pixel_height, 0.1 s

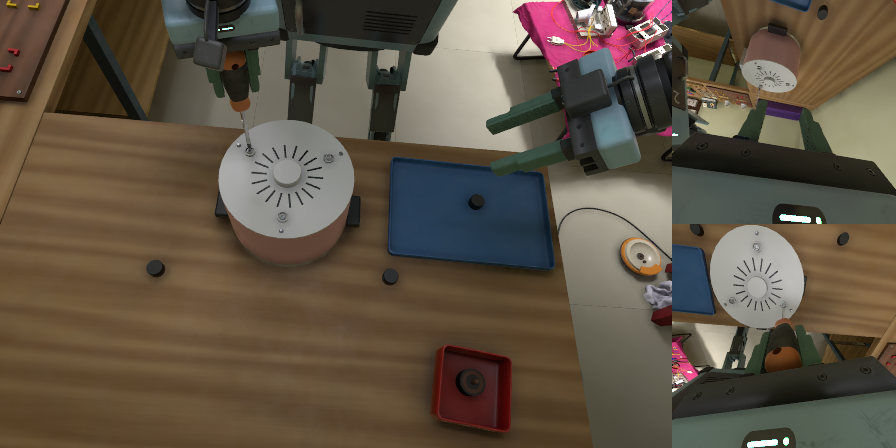R -95 440 379, 0 100 0, -97 0 -26, 33. L 217 406 279, -71 71 3, -6 -1 -100, 46. Base. Camera 730, 6 92 40, 100 -7 0

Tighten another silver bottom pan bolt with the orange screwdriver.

R234082290500446500467 L500144323500500500500 B500500500
